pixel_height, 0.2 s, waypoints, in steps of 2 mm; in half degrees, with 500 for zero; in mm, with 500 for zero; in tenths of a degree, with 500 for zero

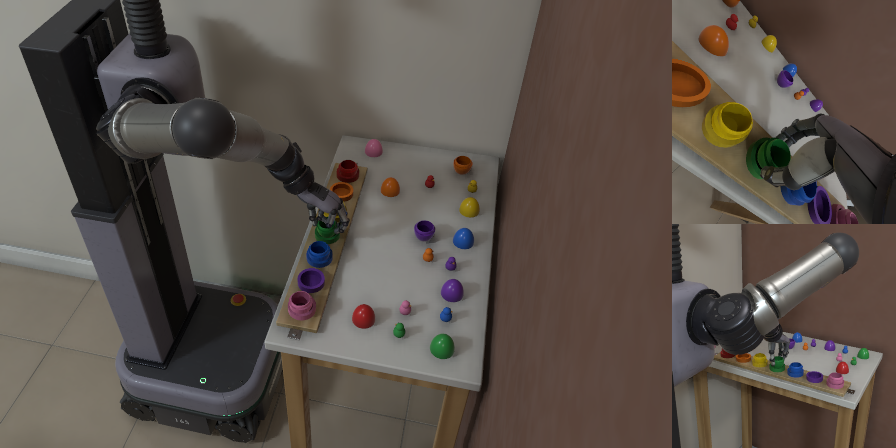R -19 930 951, 0 100 0, 95 0 -31, 36, tips 13 15 105, 20 64 105, 5 64 105, -9 36 47. Base. Camera 1796, 0 70 72, 100 0 0

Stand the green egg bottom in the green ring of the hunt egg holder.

R326225431500500500499t500499500i500501500m500501500r500500500 B500500500
